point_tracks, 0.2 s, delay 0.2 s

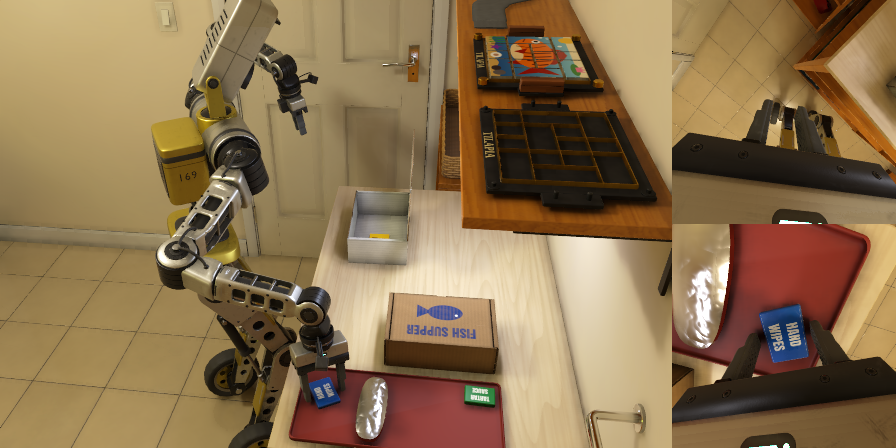R -24 347 1318, 10 90 43, -93 24 -27, 65. L -111 -300 1965, 20 76 62, 38 52 -76, 30. Base. Camera 1060, -4 -82 -57
0: (317.1, 341.9, 1.266)
1: (342.4, 382.2, 1.329)
2: (304.2, 394.7, 1.306)
10: (290.3, 93.2, 1.891)
11: (302.4, 130.5, 1.946)
12: (296.9, 124.0, 1.984)
base: (0.000, 0.000, 0.000)

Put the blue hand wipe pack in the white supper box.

0: (317.0, 341.8, 1.266)
1: (341.1, 382.6, 1.329)
2: (305.3, 394.3, 1.307)
10: (290.4, 93.2, 1.891)
11: (302.4, 130.5, 1.946)
12: (296.9, 124.0, 1.984)
